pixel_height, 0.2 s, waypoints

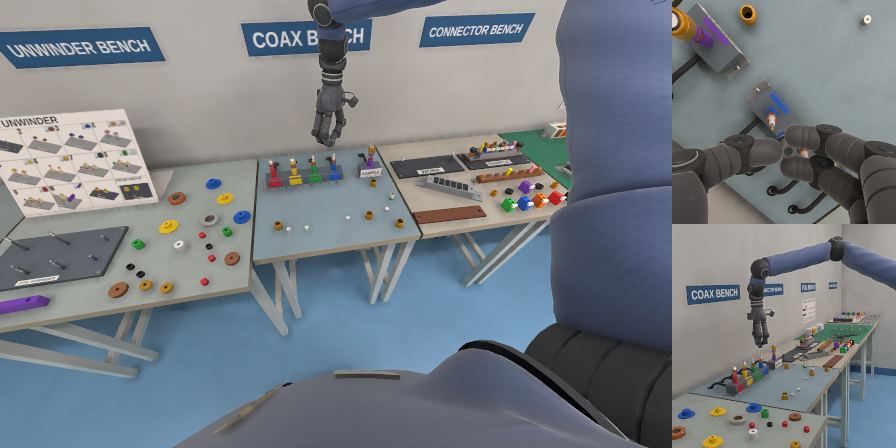R -20 409 708, -5 100 -7, -55 -9 -83, 0, tips 0 -13 158, 15 10 160, -15 8 159. Base. Camera 565, 0 77 64, 100 0 0

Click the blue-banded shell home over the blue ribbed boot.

R332142146500500500500t500502498i500495498m500499499 B499500500
